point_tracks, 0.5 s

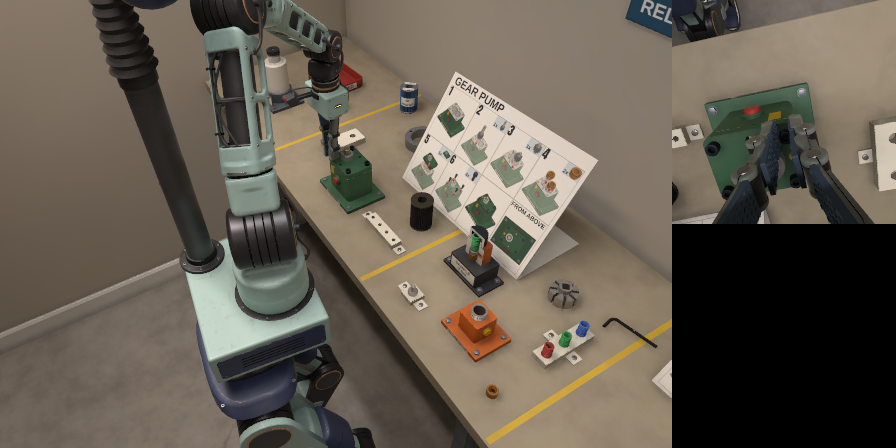R -12 -184 1348, 6 71 71, -54 -57 62, 11. Base. Camera 1805, -6 -70 -71
0: (326.7, 108.0, 1.264)
1: (333.4, 152.2, 1.339)
2: (326.7, 146.1, 1.358)
base: (0.000, 0.000, 0.000)

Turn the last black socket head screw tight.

0: (326.6, 106.3, 1.269)
1: (327.8, 149.6, 1.348)
2: (332.4, 145.3, 1.359)
